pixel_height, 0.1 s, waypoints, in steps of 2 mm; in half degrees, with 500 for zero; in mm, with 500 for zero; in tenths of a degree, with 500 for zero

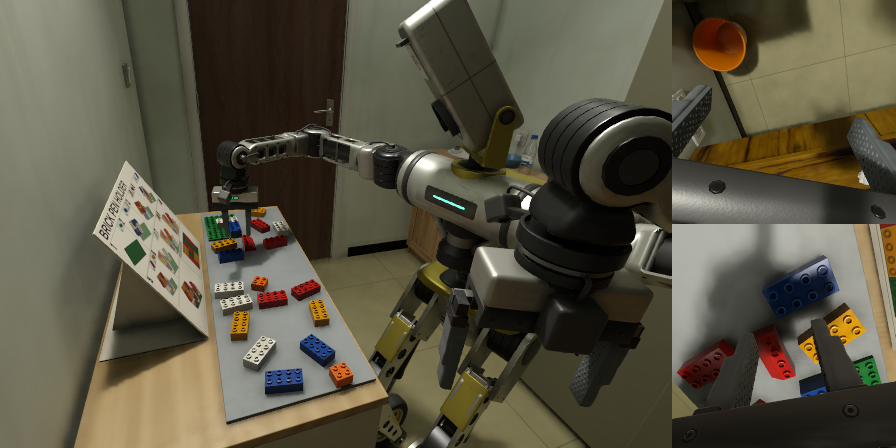R -235 450 853, 0 100 0, -98 0 -19, 43. L 177 256 228, 0 100 0, 100 0 -10, 110. Base. Camera 1331, 3 43 90, 100 -6 0

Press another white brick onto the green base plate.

R240244441499505500500 L513379538500500500500 B500500500
